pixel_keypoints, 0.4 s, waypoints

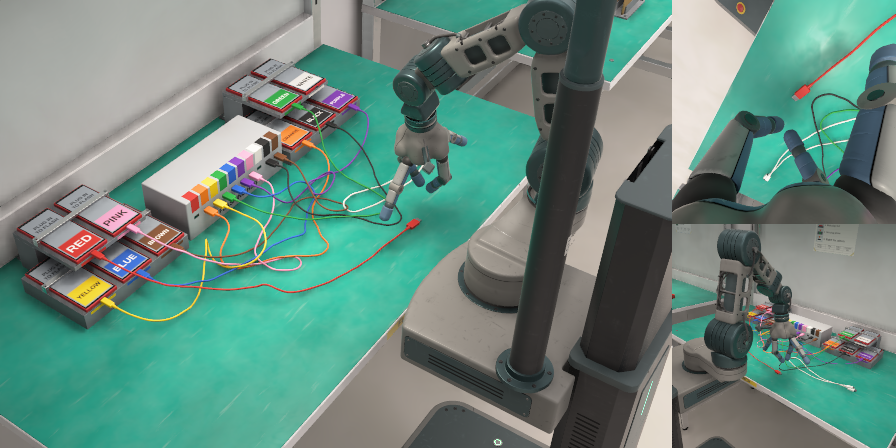R 177 -82 1822, 12 66 74, -75 -43 51, 7, tips 0 -13 157, 124 0 138, 0 13 158, -124 0 138. Base. Camera 1201, 0 -77 -64

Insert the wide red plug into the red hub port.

R574408505584477504571467506t500501499i500500500m500500500r500500500 B500500500
